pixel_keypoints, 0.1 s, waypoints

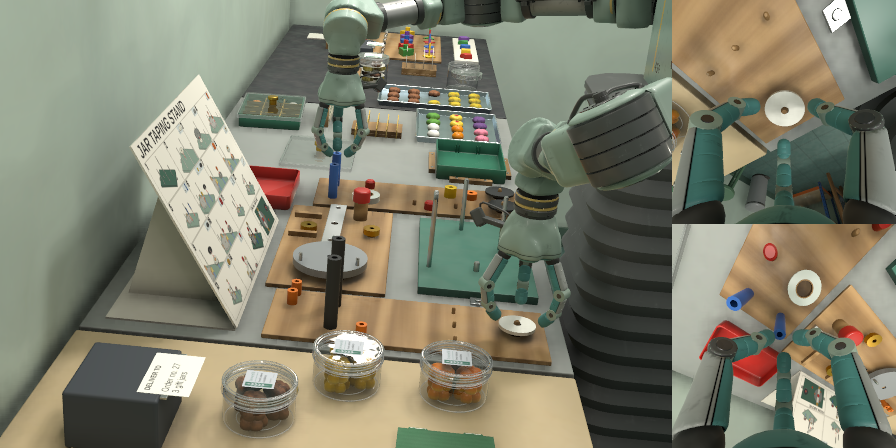R 5 -146 1874, -6 93 37, 8 38 -92, 25, tips 0 -21 147, 17 10 147, -17 10 147. L 267 121 1421, -6 92 38, 20 -36 91, 62, tips 0 39 146, 34 -20 147, -34 -20 147. Base. Camera 1462, 6 -92 -38

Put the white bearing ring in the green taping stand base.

R503297502497383503500394500t500500500i500500500m500500500 L692510499682604501680643498t500500500i500500500m500500500 B500500500
